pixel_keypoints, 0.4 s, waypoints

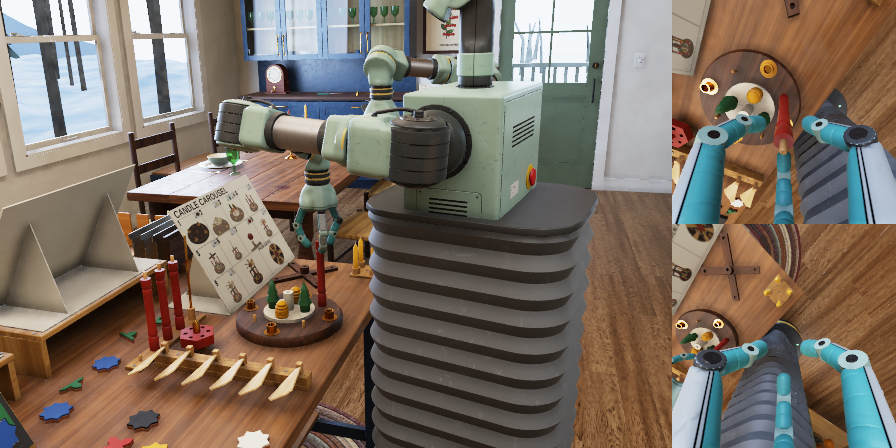R 123 -183 1626, 3 95 30, 100 0 -10, 44, tips 0 -30 146, 26 15 147, -26 15 147. L -39 46 1467, 3 95 30, 75 -22 62, 47, tips 0 32 146, 27 -16 147, -27 -16 147. Base. Camera 672, -3 -95 -30

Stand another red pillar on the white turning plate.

R544329500531397500557397500t500499500i500500499m500500500 L479434492493502494469512490t500500500i500500500m500500500 B500500500
